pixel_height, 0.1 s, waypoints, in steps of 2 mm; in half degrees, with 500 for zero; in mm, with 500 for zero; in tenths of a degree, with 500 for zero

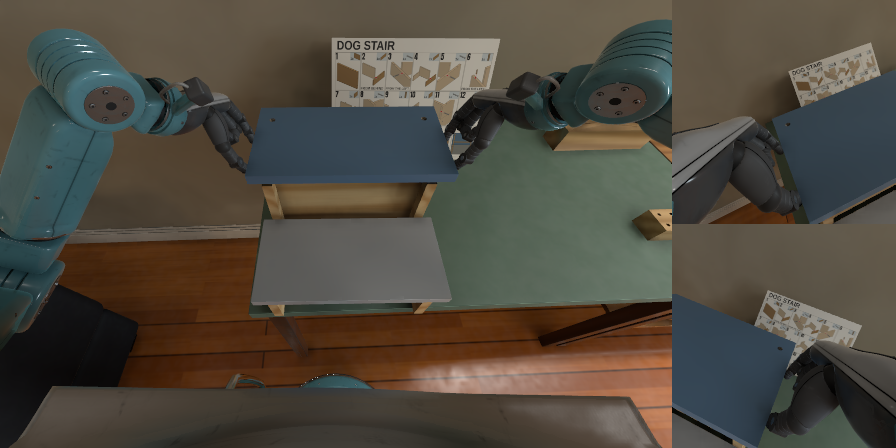R 198 315 367, -41 91 -3, 3 4 100, 34, tips 8 15 124, 12 85 125, 6 44 72. L -148 317 362, 41 91 0, 7 -4 -100, 37, tips 7 -14 123, 12 -87 125, 6 -44 72. Base. Camera 1371, 0 83 56, 100 0 0

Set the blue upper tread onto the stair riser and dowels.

R442148529501495503503t508497501i503498501m500500499 L256152528501505497501t508503501i503505501m500500500 B500500500
